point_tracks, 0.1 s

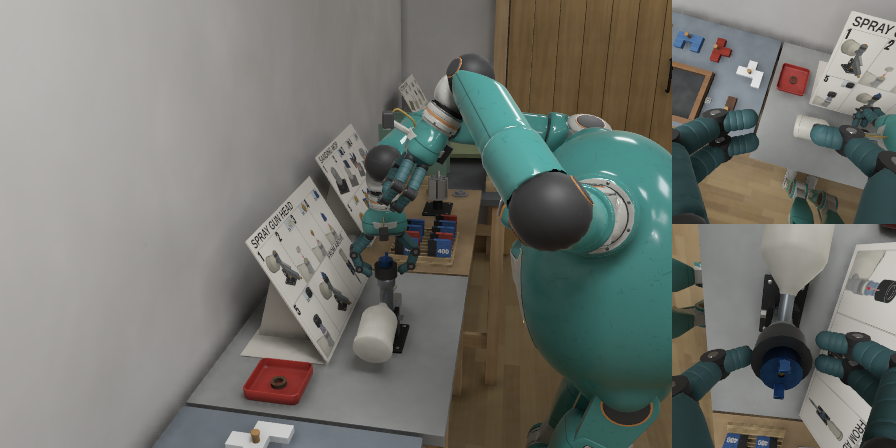R 101 100 1308, 4 92 38, -100 3 5, 52, tips 0 -35 133, 12 34 134, -12 34 134. L 79 -37 1034, -53 78 34, 3 -38 92, 42, tips 0 31 129, 12 -29 130, -12 -29 130. Base. Camera 739, -5 -93 -37
0: (383.2, 217.3, 1.263)
1: (401.5, 270.8, 1.307)
2: (366.7, 271.7, 1.310)
3: (0.000, -0.035, 0.133)
4: (0.012, 0.034, 0.134)
5: (-0.012, 0.034, 0.134)
10: (425.8, 139.5, 0.993)
11: (382.8, 193.7, 1.063)
12: (384.2, 206.9, 1.005)
13: (0.000, 0.031, 0.129)
14: (0.012, -0.029, 0.130)
15: (-0.012, -0.029, 0.130)
base: (0.000, 0.000, 0.000)

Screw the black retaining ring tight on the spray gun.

0: (383.4, 217.8, 1.263)
1: (399.5, 267.9, 1.322)
2: (368.8, 275.8, 1.294)
5: (-0.012, 0.035, 0.134)
10: (425.5, 139.8, 0.994)
11: (382.7, 194.0, 1.063)
12: (384.1, 207.2, 1.006)
13: (0.000, 0.031, 0.130)
14: (0.012, -0.028, 0.130)
15: (-0.012, -0.028, 0.130)
